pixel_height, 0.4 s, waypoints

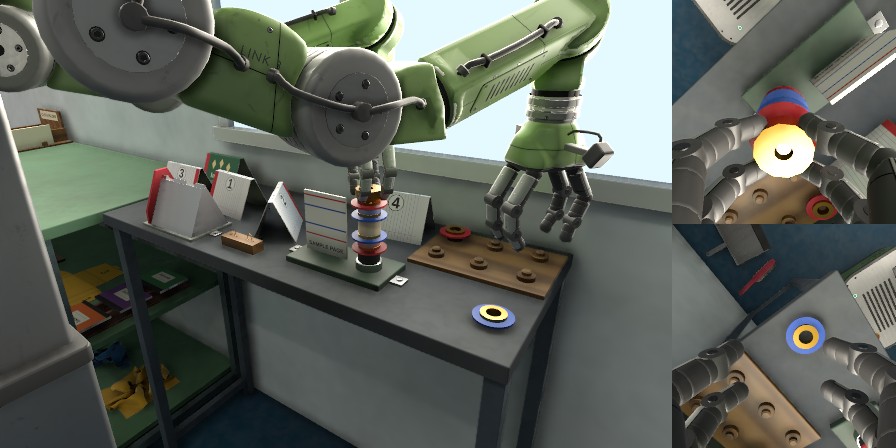R 258 249 556, 0 100 0, -95 0 -31, 58, tips 19 -37 147, 18 37 147, -18 37 147, -18 -37 147. L 49 236 713, -1 100 0, -22 0 98, 22, tips 21 18 145, 18 -20 146, -18 -19 146, -18 19 146. Base. Camera 384, -1 38 92, 100 3 0

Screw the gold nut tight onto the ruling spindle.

R532230135500500500500t500500500i500500500m500500500r500500500 L367175171500500500511t499508500i500493500m500492500r500508500 B500500500
